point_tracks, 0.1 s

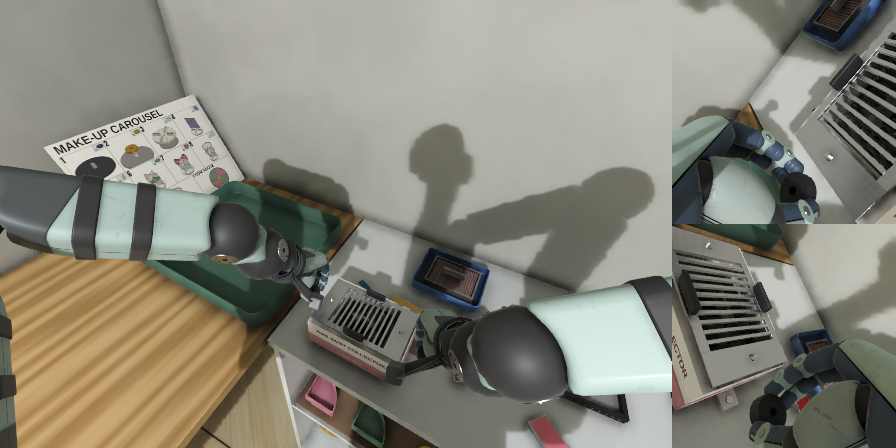R 142 202 492, 0 77 64, 7 -64 77, 19, tips 13 23 104, 20 55 105, 5 56 105, -8 35 48. L -42 124 590, -1 77 64, -50 55 -67, 20, tips 13 -22 104, 20 -54 105, 6 -56 105, -9 -35 48. Base. Camera 591, 0 -76 -65
0: (442.1, 305.6, 0.416)
1: (427.3, 364.0, 0.477)
2: (423.6, 340.1, 0.507)
3: (0.013, 0.023, 0.104)
4: (0.020, 0.055, 0.105)
5: (0.005, 0.056, 0.105)
6: (-0.008, 0.035, 0.048)
10: (310.1, 242.5, 0.513)
11: (307.0, 296.4, 0.577)
12: (318.6, 281.7, 0.603)
13: (0.013, -0.022, 0.104)
14: (0.020, -0.054, 0.105)
15: (0.006, -0.056, 0.105)
16: (-0.009, -0.035, 0.048)
base: (0.000, 0.000, 0.000)

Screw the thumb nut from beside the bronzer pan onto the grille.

0: (436.8, 297.4, 0.427)
1: (423.7, 350.4, 0.495)
2: (417.5, 336.5, 0.513)
3: (0.014, 0.039, 0.099)
4: (0.019, 0.046, 0.103)
5: (0.004, 0.047, 0.102)
6: (-0.008, 0.036, 0.047)
10: (327.7, 241.4, 0.518)
11: (325.6, 292.1, 0.587)
12: (330.8, 282.5, 0.604)
13: (0.013, -0.033, 0.101)
14: (0.019, -0.049, 0.104)
15: (0.005, -0.049, 0.103)
16: (-0.009, -0.036, 0.047)
base: (0.000, 0.000, 0.001)
